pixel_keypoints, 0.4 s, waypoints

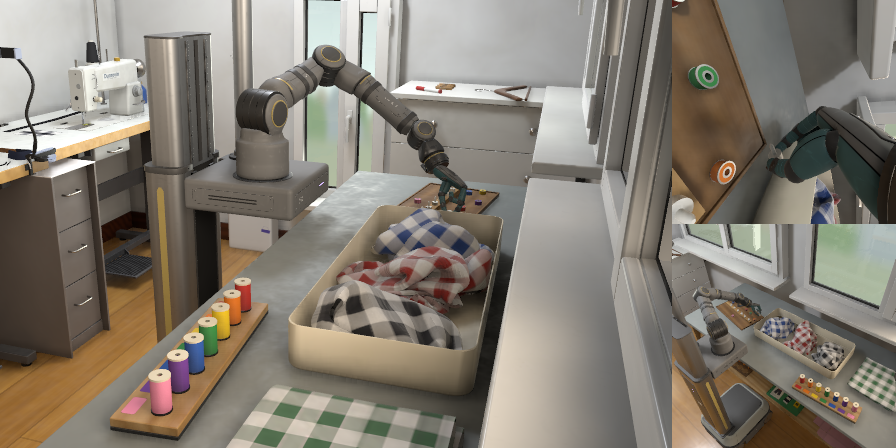R 289 -32 1748, -19 97 -15, 93 13 -33, 3, tips 13 27 104, 13 50 105, 5 37 56. Base. Camera 580, 2 -95 -32

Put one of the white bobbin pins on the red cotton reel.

R621389492611457492617458493t501515495i502487495m500500498 B500500500
